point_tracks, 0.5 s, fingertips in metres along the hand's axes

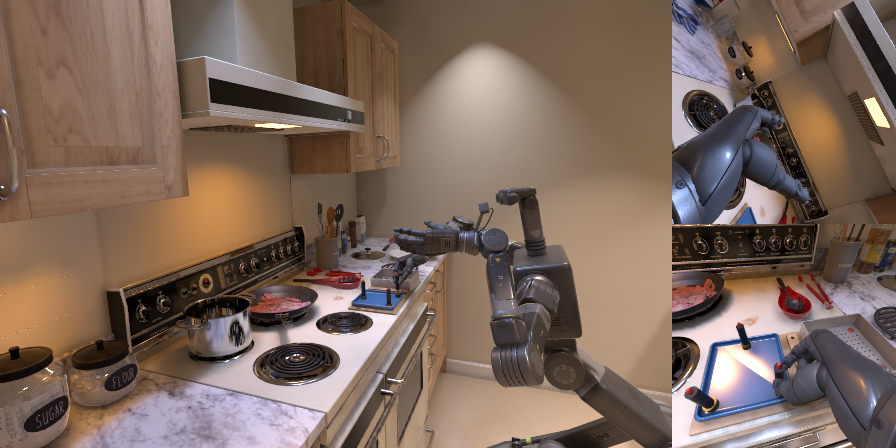R 241 220 1616, -43 88 -20, -59 -11 80, 2, tips 15 34 124, 16 58 125, 7 45 63, -10 43 56, -22 42 51. L 222 10 1195, -56 -28 78, 83 -23 51, 96, tips 15 12 123, 21 -106 124, 4 -106 125, -13 -107 122, -28 -104 102. Base. Camera 567, -4 -99 -16
0: (409.2, 252.0, 1.640)
1: (399.0, 280.2, 1.608)
2: (395.0, 279.0, 1.625)
3 thumb: (0.015, 0.034, 0.124)
4 index: (0.016, 0.058, 0.125)
5 middle: (0.007, 0.045, 0.063)
6 ring: (-0.010, 0.043, 0.056)
7 little: (-0.022, 0.042, 0.051)
10: (444.0, 239.6, 1.101)
11: (426.7, 222.0, 1.224)
12: (396.9, 231.4, 1.165)
13 thumb: (0.015, 0.012, 0.123)
14 index: (0.021, -0.106, 0.124)
15 middle: (0.004, -0.106, 0.125)
16 ring: (-0.013, -0.107, 0.122)
17 little: (-0.028, -0.104, 0.102)
base: (0.000, 0.000, 0.000)

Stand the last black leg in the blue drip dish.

0: (409.2, 255.0, 1.642)
1: (398.9, 283.2, 1.610)
2: (395.2, 282.0, 1.626)
3 thumb: (0.020, 0.068, 0.107)
4 index: (0.023, 0.026, 0.107)
5 middle: (0.007, 0.045, 0.062)
6 ring: (-0.010, 0.043, 0.055)
7 little: (-0.021, 0.042, 0.052)
10: (444.0, 239.7, 1.101)
11: (426.7, 222.0, 1.224)
12: (396.9, 231.4, 1.165)
